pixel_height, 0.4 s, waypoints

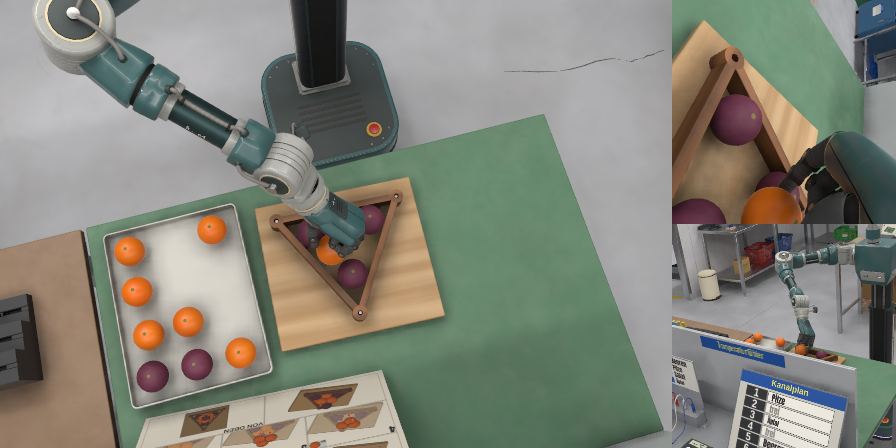R -2 1005 220, -17 91 -39, 98 14 -11, 29, tips 15 16 124, 15 75 125, 7 45 62, -10 43 56, -22 41 51. Base. Camera 1100, 0 97 25, 100 0 0

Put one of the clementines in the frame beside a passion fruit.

R332247069500500500485t501507499i501491499m500500501r500500500l500500500 B500500500
